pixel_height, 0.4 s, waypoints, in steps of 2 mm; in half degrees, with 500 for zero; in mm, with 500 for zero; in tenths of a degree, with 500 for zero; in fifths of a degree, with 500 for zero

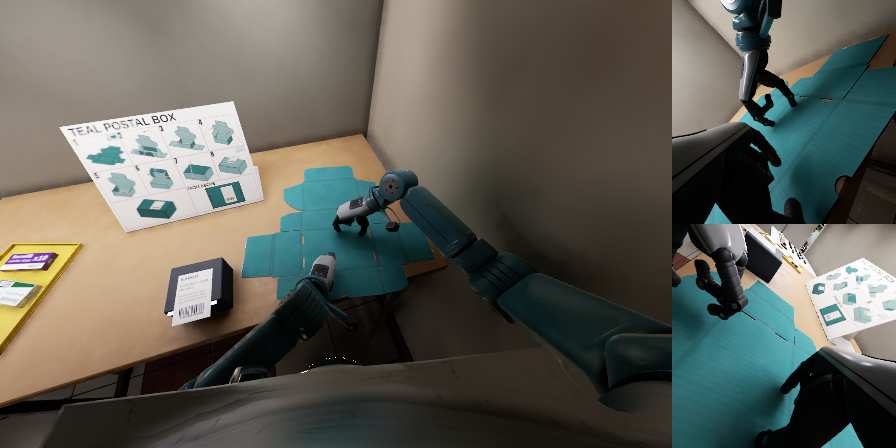R 41 557 380, 1 100 0, -98 1 21, 33, tips 15 13 124, 15 80 125, 6 43 74. L -21 557 224, 2 99 12, -14 12 -98, 28, tips 16 -18 106, 16 -76 107, 6 -44 74. Base. Head -6 54. Camera 1415, 0 81 59, 100 0 0

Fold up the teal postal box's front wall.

R348231426500500500501t500500500i500500500m500500500 L327280429500500500499t500500500i500500501m500500500
